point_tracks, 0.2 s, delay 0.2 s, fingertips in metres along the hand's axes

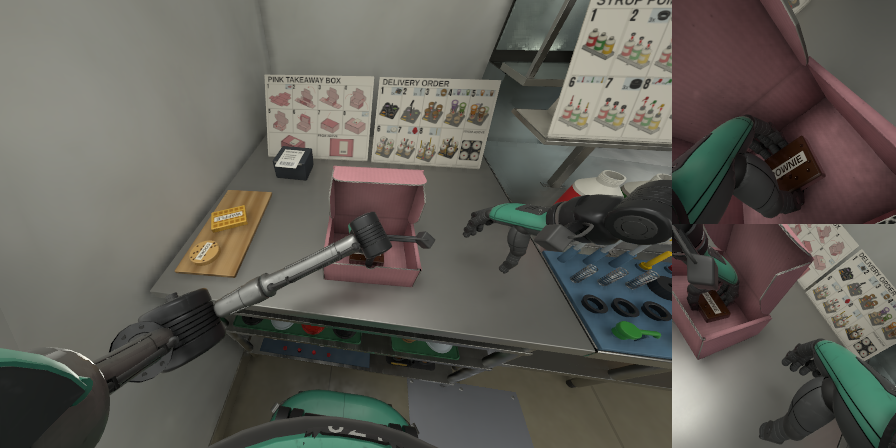R 310 50 460, 1 68 74, -33 -69 64, 79, tips 15 0 125, 21 94 126, 4 94 125, -13 95 121, -28 95 107. L 86 74 594, 1 68 74, -10 73 -67, 54, tips 15 -10 124, 21 -79 125, 4 -79 125, -12 -79 122, -28 -76 109. Base. Head 7 42. Camera 507, -1 -68 -74
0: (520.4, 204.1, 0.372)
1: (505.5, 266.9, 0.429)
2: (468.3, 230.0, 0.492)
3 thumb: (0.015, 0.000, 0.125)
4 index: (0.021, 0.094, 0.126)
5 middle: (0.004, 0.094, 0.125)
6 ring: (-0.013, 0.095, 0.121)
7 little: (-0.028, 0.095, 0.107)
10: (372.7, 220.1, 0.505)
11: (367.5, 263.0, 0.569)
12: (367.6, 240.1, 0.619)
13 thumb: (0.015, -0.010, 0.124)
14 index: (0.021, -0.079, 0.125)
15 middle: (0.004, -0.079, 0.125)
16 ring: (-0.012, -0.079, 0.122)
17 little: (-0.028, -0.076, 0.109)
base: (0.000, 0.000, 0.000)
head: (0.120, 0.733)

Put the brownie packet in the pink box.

0: (520.4, 204.0, 0.372)
1: (505.6, 267.0, 0.429)
2: (468.3, 229.9, 0.493)
3 thumb: (0.015, -0.001, 0.125)
10: (372.7, 220.2, 0.506)
11: (367.5, 265.1, 0.565)
12: (367.6, 238.8, 0.623)
13 thumb: (0.015, -0.003, 0.124)
14 index: (0.021, -0.086, 0.126)
15 middle: (0.004, -0.087, 0.125)
16 ring: (-0.012, -0.087, 0.122)
17 little: (-0.028, -0.085, 0.109)
